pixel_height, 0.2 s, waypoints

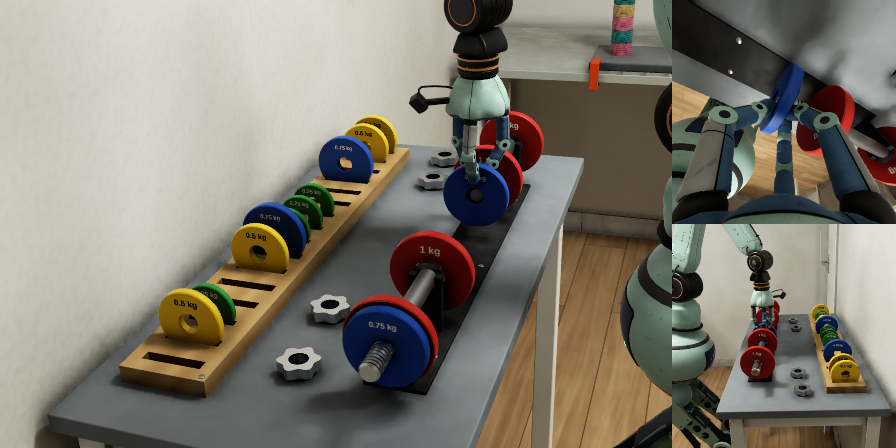R 185 519 1285, 0 100 -2, 38 2 92, 5, tips 0 -20 146, 5 4 146, -5 4 145. Base. Camera 635, -3 42 91, 100 6 0

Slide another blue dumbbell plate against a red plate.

R479165118500500500524t500529483i470482470m531481471
